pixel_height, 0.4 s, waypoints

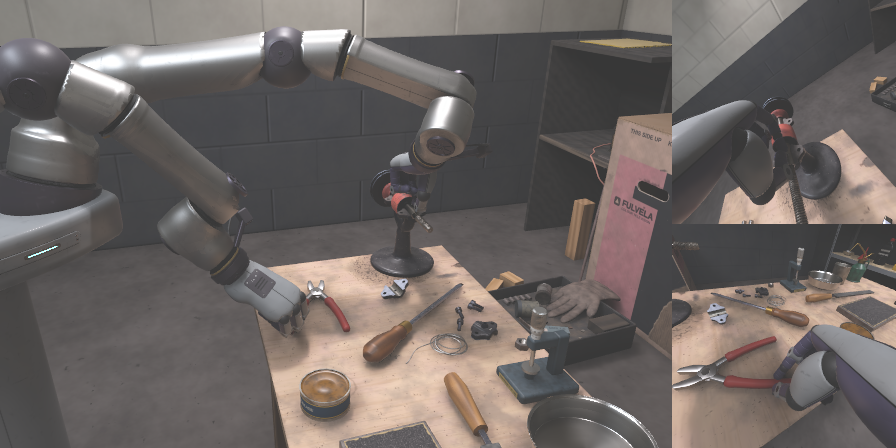R -78 542 802, 17 89 41, 84 9 -53, 0, tips 16 38 136, 23 57 138, 6 32 79, -11 28 71. L 149 415 1008, -1 99 16, 30 16 -94, 0, tips 17 -43 112, 23 -54 114, 6 -32 82, -11 -29 72. Camera 558, 0 41 91, 100 1 0

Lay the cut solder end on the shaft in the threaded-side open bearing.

R291322015500500500500t515531486i498466479m500500500r500500500 L412211134t501498499i500503498m500500501r500500500
